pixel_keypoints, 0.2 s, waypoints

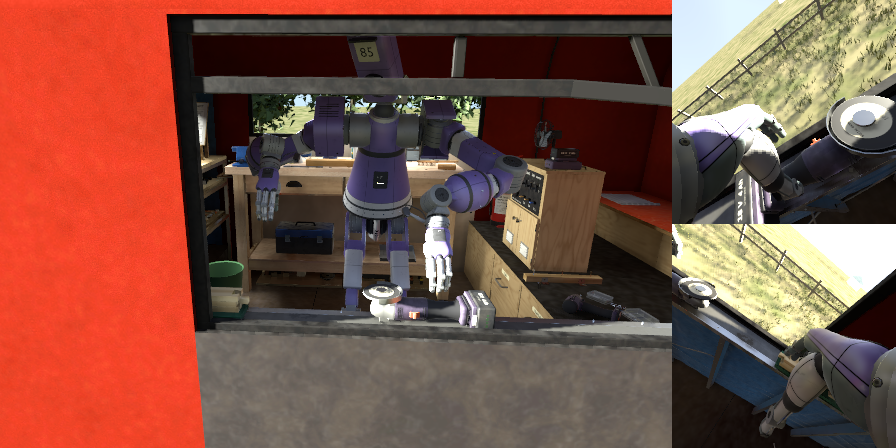R -198 -36 1343, -1 96 28, -5 28 -96, 96, tips 15 -12 123, 21 106 124, 4 106 125, -13 107 122. L 254 149 1146, -1 96 28, 4 -28 96, 74, tips 15 -3 124, 21 -92 125, 4 -92 125, -12 -93 122. Base. Camera 1293, 1 -96 -28

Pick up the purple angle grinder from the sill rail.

R435424500 L597531505591583508597606501t500502500i500500500m500500500r500500500 B500500500
